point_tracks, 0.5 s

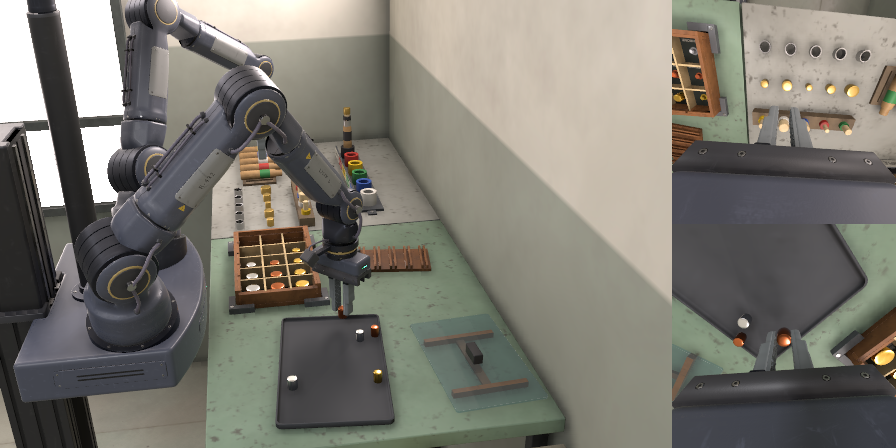R 13 164 1490, 3 90 43, -79 -24 56, 18. L -191 -183 1927, 3 90 43, -13 -42 90, 14. Base. Camera 840, -3 -90 -43
0: (339.8, 251.7, 1.439)
1: (348.9, 307.9, 1.479)
2: (333.7, 302.2, 1.501)
10: (257.8, 107.2, 1.876)
11: (260.8, 150.0, 1.943)
12: (261.4, 154.5, 1.912)
base: (0.000, 0.000, 0.000)

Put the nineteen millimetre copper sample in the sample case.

0: (315.9, 216.1, 1.499)
1: (321.8, 269.9, 1.544)
2: (314.3, 267.2, 1.555)
10: (257.7, 107.2, 1.876)
11: (260.8, 150.0, 1.943)
12: (261.4, 154.5, 1.912)
